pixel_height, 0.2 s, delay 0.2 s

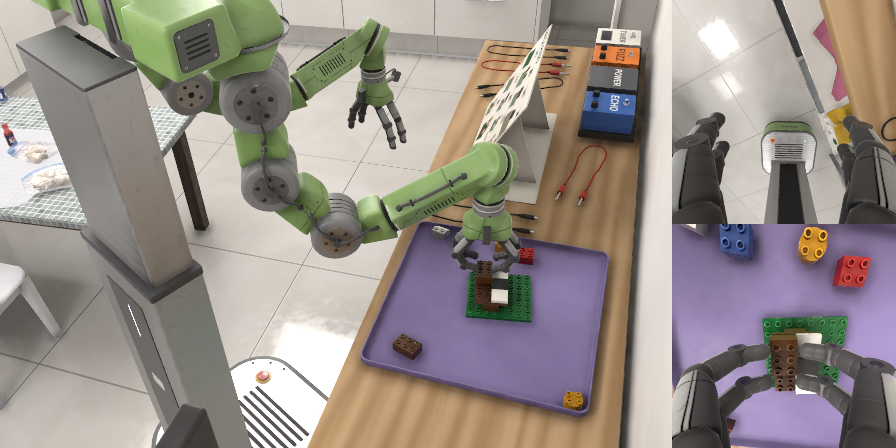R 217 1001 1044, 0 100 0, 98 0 -19, 28, tips 18 -21 131, 18 23 131, -18 20 130, -18 -20 130. L 20 961 1521, 0 100 0, 68 0 -74, 126, tips 18 74 147, 18 -74 147, -18 -74 147, -18 74 147. Base. Camera 1068, -6 64 77, 100 9 0

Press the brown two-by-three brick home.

R484266066500500500483t500507500i500489500m500492500r500508500 L376130107500500500500 B500500500
